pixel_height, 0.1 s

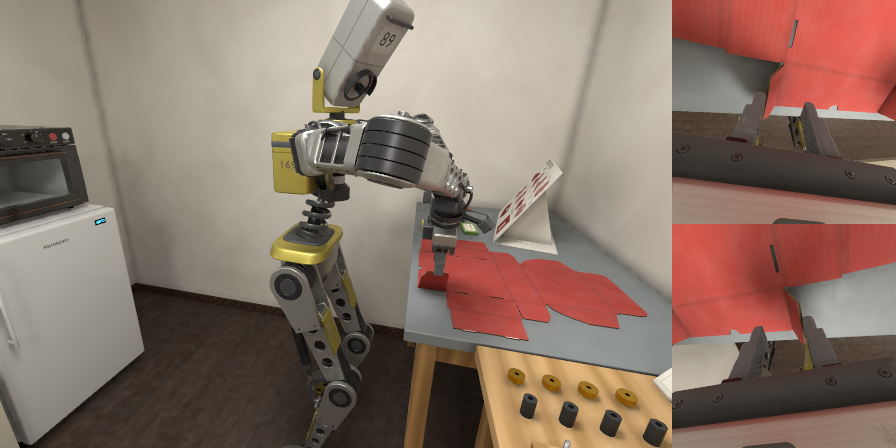R 254 336 701, 8 97 24, -25 26 -93, 42. L 321 336 957, -5 97 -25, -25 -26 -93, 41. Base. Camera 418, 1 32 95, 100 -2 0

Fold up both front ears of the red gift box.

R437261075506500499493 L434232075495500503494 B500500500
